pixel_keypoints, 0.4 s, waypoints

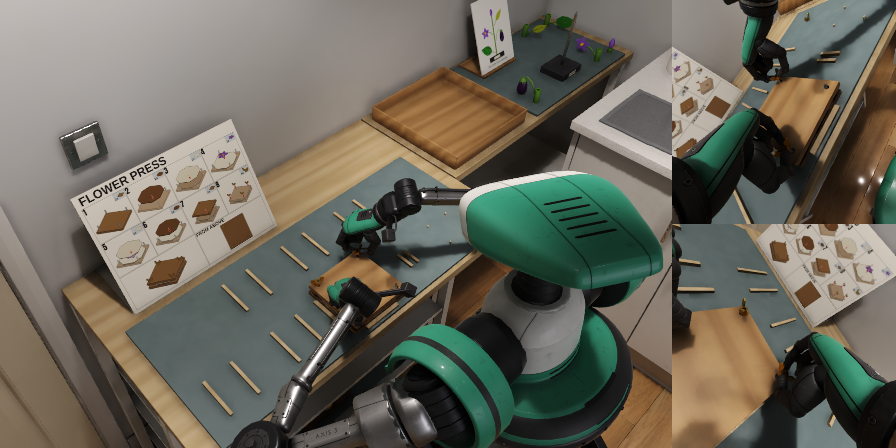R 50 69 1501, 0 71 71, -96 -19 19, 2, tips 18 33 107, 18 57 108, 6 45 63, -10 42 56, -22 42 51. L 40 199 1372, 1 71 71, 20 69 -69, 2, tips 18 -34 107, 18 -57 108, 6 -45 63, -10 -42 56, -22 -42 51. Base. Camera 1173, 0 -70 -71

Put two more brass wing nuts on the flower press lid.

R521491503522545504516543503t501509496i502489494m500500500r500500500l501499501 L518584504518641505516632502t501492496i502510495m500501501r500500500l500500500 B500500500
